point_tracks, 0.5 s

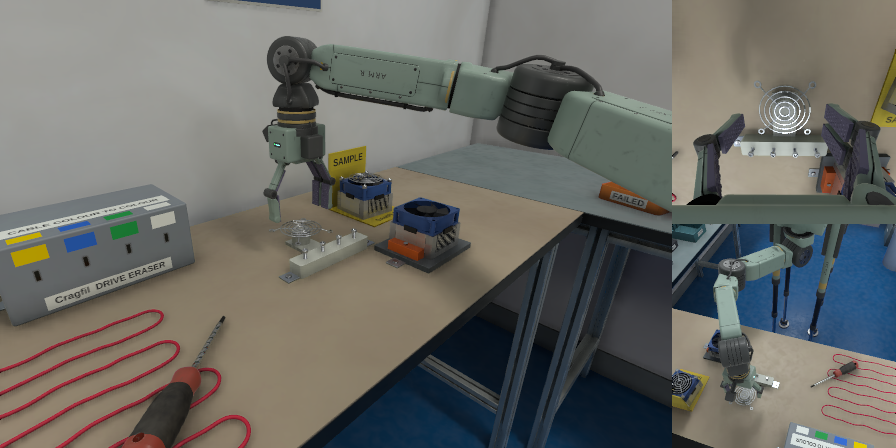R -65 -28 708, -1 92 39, 71 -27 65, 97. Base. Camera 1128, 1 -92 -40
0: (296.5, 140.6, 0.661)
1: (272.3, 215.9, 0.670)
2: (322.4, 200.0, 0.745)
base: (0.000, 0.000, 0.000)

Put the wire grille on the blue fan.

0: (297.7, 149.6, 0.666)
1: (275.7, 223.1, 0.679)
2: (321.0, 207.9, 0.748)
